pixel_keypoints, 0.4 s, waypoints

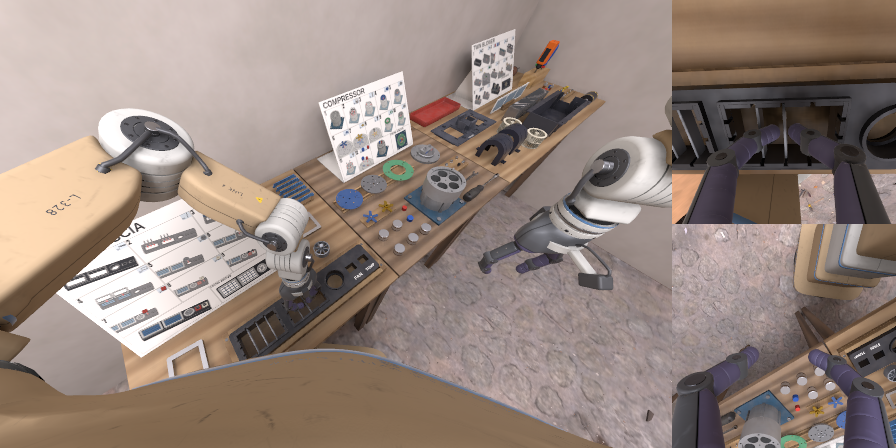R 322 83 425, 0 58 81, -100 1 -1, 50, tips 0 -34 146, 0 33 147. L -84 209 600, 2 65 76, 79 -47 38, 8, tips 0 13 146, 0 -12 146. Base. Camera 646, 0 -58 -81

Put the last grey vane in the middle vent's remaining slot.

R717512500688564500648564500t500500500i500500500 L460582485473607491461619486t500499500i500500500 B500500500
